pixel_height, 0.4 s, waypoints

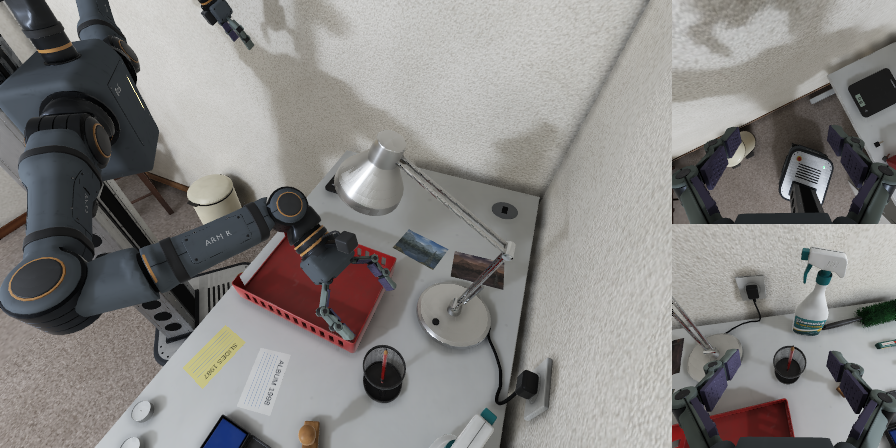R 29 502 262, 61 59 -53, -65 -2 -76, 106. L -323 332 1134, 35 90 26, 60 0 -80, 106. Camera 734, -5 73 68, 100 7 0

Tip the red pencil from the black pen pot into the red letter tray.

R350339118500496498500 L243043402
